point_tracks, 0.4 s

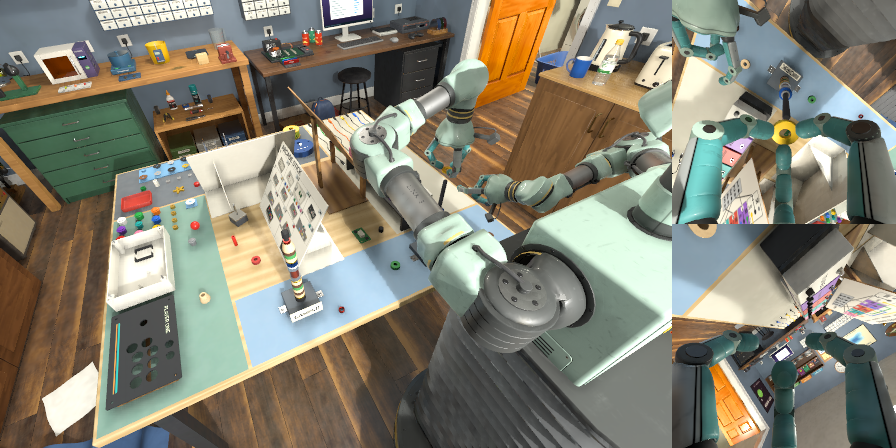R 441 -125 1037, -42 -21 88, -55 -72 -43, 48, tips 0 -39 140, 31 18 147, 18 -10 95. L 305 -148 865, 6 72 70, 1 70 -72, 25, tips 0 23 132, 17 -10 132, -16 -10 132. Base. Camera 857, -5 -71 -70
0: (501.2, 189.0, 0.931)
1: (472.6, 192.8, 1.052)
2: (465.1, 176.9, 1.023)
3: (0.000, -0.039, 0.140)
4: (0.031, 0.018, 0.147)
5: (0.018, -0.010, 0.095)
10: (455.2, 128.6, 0.782)
11: (448.3, 173.8, 0.849)
12: (444.0, 164.4, 0.882)
13: (0.000, 0.023, 0.132)
14: (0.017, -0.010, 0.132)
15: (-0.016, -0.010, 0.132)
base: (0.000, 0.000, 0.000)

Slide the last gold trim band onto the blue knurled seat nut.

0: (502.0, 203.8, 0.930)
1: (468.2, 202.0, 1.042)
2: (460.8, 191.0, 0.999)
3: (0.000, -0.040, 0.141)
10: (455.2, 128.5, 0.782)
11: (447.6, 172.1, 0.855)
12: (444.7, 165.8, 0.876)
13: (0.000, 0.019, 0.130)
14: (0.012, -0.007, 0.129)
15: (-0.012, -0.007, 0.129)
